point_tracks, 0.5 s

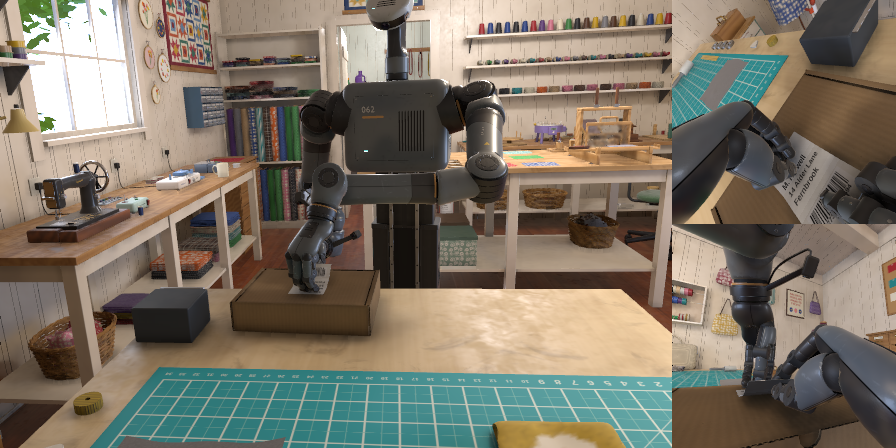R -57 100 1178, 6 63 -78, -62 -59 -52, 0, tips 17 38 123, 24 50 125, 6 44 69, -13 42 61. L -62 125 1106, 12 93 35, 55 -35 76, 3, tips 16 -37 124, 24 -56 125, 6 -57 125, -13 -57 121. Base. Camera 470, -4 -97 -24
0: (309.1, 232.9, 1.272)
1: (312.9, 269.1, 1.184)
2: (307.2, 264.3, 1.173)
3: (0.017, 0.038, 0.123)
4: (0.024, 0.050, 0.125)
5: (0.006, 0.044, 0.069)
6: (-0.013, 0.042, 0.061)
10: (298.2, 229.7, 1.065)
11: (309.3, 279.3, 1.115)
12: (303.0, 284.0, 1.098)
13: (0.016, -0.037, 0.124)
14: (0.024, -0.056, 0.125)
15: (0.006, -0.057, 0.125)
16: (-0.013, -0.057, 0.121)
base: (0.000, 0.000, 0.000)

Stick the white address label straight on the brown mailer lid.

0: (309.0, 233.1, 1.271)
1: (312.8, 269.2, 1.183)
2: (307.2, 264.4, 1.173)
3: (0.019, 0.041, 0.123)
4: (0.024, 0.048, 0.124)
5: (0.006, 0.044, 0.068)
10: (298.1, 229.8, 1.065)
11: (309.5, 279.3, 1.115)
12: (302.9, 284.1, 1.098)
14: (0.024, -0.057, 0.125)
15: (0.006, -0.056, 0.124)
16: (-0.014, -0.057, 0.121)
